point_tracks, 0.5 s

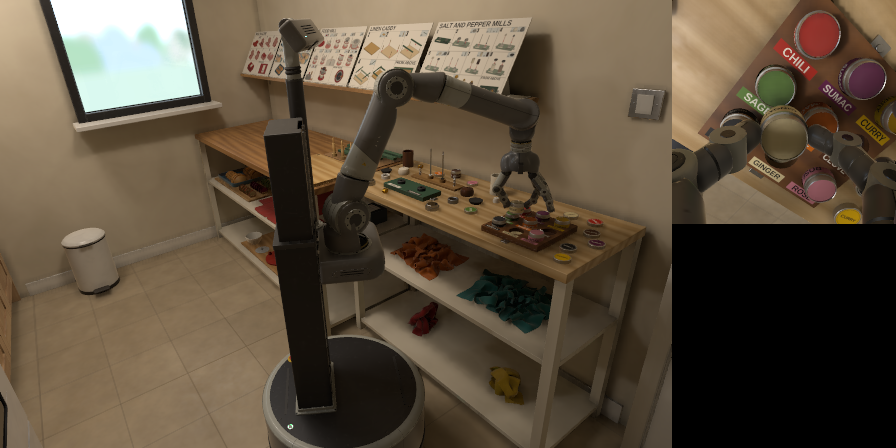R 582 -71 1427, 12 89 45, 94 4 -33, 37, tips 0 -31 175, 30 98 175, 0 29 177, -30 97 176. Base. Camera 675, -8 -90 -42
0: (518.5, 165.7, 1.373)
1: (506.6, 200.7, 1.436)
2: (525.7, 201.1, 1.418)
3: (0.000, -0.031, 0.175)
4: (0.030, 0.098, 0.175)
5: (0.000, 0.029, 0.177)
6: (-0.030, 0.097, 0.176)
base: (0.000, 0.000, 0.000)

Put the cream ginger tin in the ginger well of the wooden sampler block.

0: (519.3, 179.3, 1.334)
1: (509.6, 215.3, 1.392)
2: (523.9, 215.8, 1.378)
3: (0.000, -0.012, 0.169)
4: (0.030, 0.094, 0.176)
5: (0.000, -0.001, 0.166)
6: (-0.030, 0.094, 0.176)
